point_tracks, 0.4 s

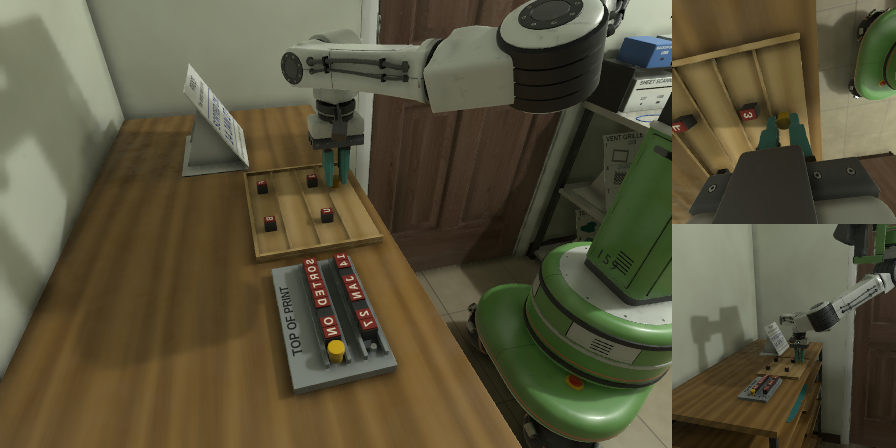R -1 -93 766, 0 81 59, 97 -15 20, 18. Base. Camera 412, 0 -81 -59
0: (334.7, 116.7, 0.696)
1: (325.3, 177.1, 0.762)
2: (344.0, 174.7, 0.770)
base: (0.000, 0.000, 0.000)

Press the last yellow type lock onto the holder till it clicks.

0: (335.0, 97.6, 0.675)
1: (329.9, 160.8, 0.743)
2: (340.0, 159.6, 0.747)
